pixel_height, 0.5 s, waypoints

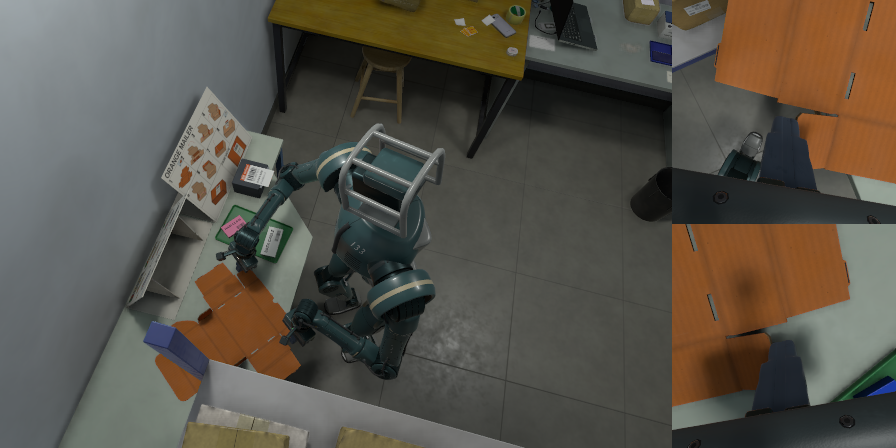R -259 1622 600, -23 96 -13, -62 -4 79, 0. L -56 1620 346, -20 96 -21, -63 4 77, 0. Base. Camera 1671, 5 90 44, 100 -5 0

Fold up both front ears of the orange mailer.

R239269014499500500500 L294342016500501501501 B500500500
